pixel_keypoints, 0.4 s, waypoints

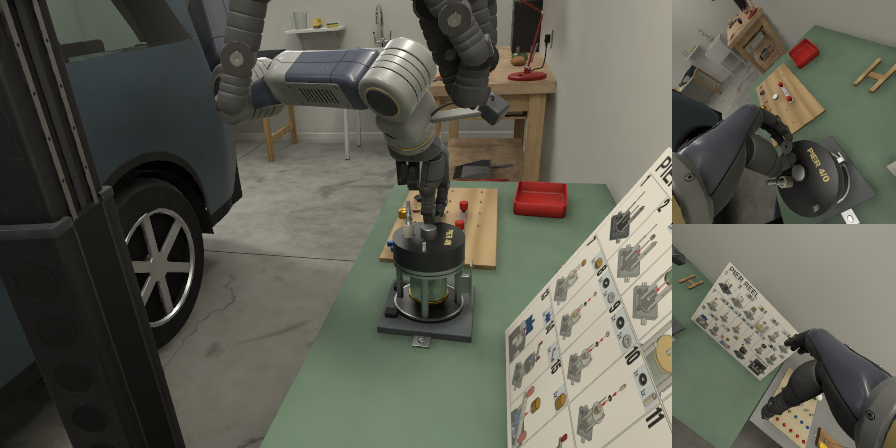R 4 -71 251, 8 91 42, 99 -4 -11, 96, tips 15 -12 123, 21 106 124, 4 106 125, -13 107 122, -28 104 102. L 139 -17 717, 9 90 42, -35 42 -84, 17, tips 15 -29 124, 24 -61 125, 6 -62 126, -10 -43 56, -22 -42 51. Base. Camera 1288, -8 -91 -42

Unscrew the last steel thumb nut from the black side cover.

R486056497397303498623280498 L593361501586490502600474499t500503500i500497500m500497500r500500500l501500500 B500500500
